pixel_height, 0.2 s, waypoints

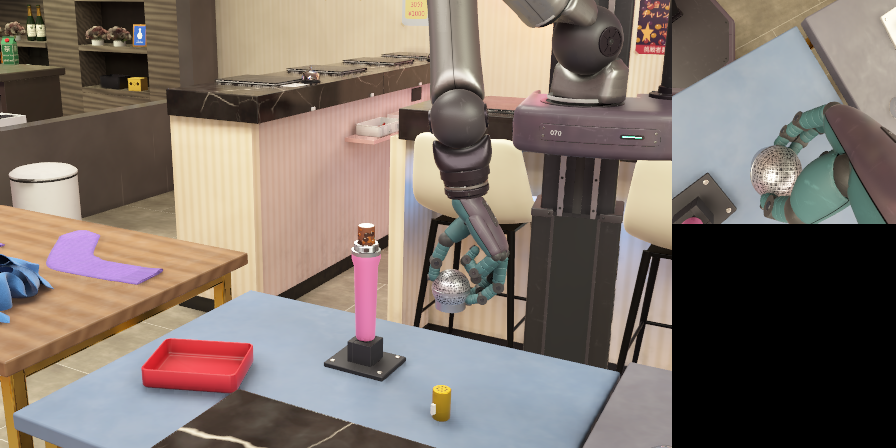R 166 401 1080, -46 88 9, 87 47 -16, 45, tips 15 17 124, 24 77 126, 6 77 125, -10 43 56, -22 42 51. Base. Camera 548, 0 28 96, 100 0 0

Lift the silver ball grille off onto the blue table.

R451328077499535500485t502517497i499491499m500491498r500500500l500500500 B500501500
